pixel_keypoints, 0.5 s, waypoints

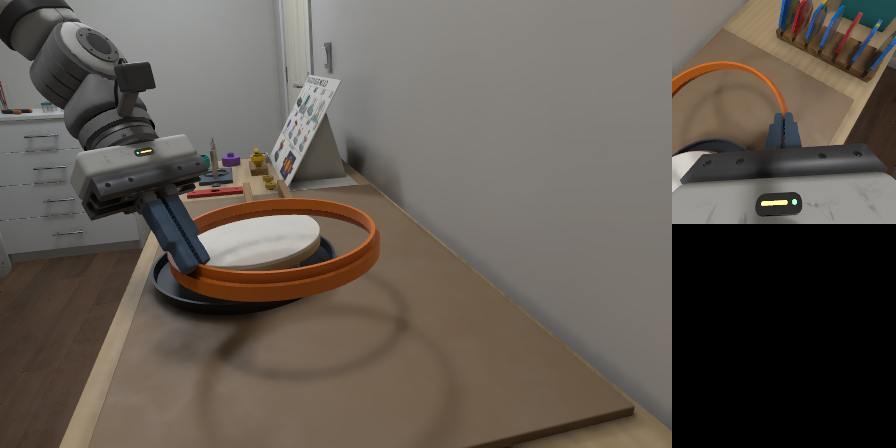R -140 32 414, 53 84 -9, -61 31 -73, 3. Camera 316, -3 -93 -36

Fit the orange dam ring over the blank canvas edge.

R289380662357498691346507701
